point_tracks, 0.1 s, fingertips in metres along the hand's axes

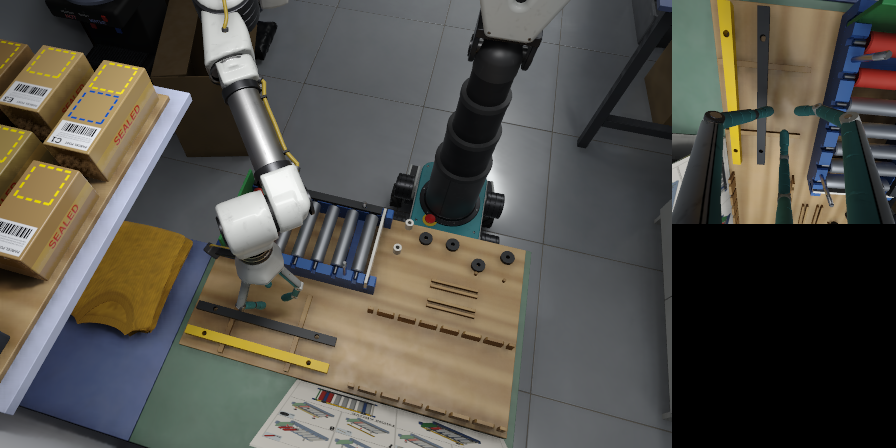R -129 142 969, 2 49 87, 65 -66 36, 37, tips 0 -25 199, 21 12 199, -22 13 199. Base. Camera 1765, -2 -49 -87
0: (261.5, 269.4, 0.865)
1: (260.3, 304.5, 0.959)
2: (280.4, 283.9, 0.980)
3 thumb: (0.000, -0.025, 0.199)
4 index: (0.021, 0.012, 0.199)
5 middle: (-0.022, 0.013, 0.199)
base: (0.000, 0.000, 0.000)

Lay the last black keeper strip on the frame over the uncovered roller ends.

0: (255.3, 288.7, 0.864)
1: (258.9, 324.8, 0.955)
2: (270.7, 298.9, 0.982)
3 thumb: (0.000, -0.024, 0.199)
4 index: (0.021, 0.013, 0.199)
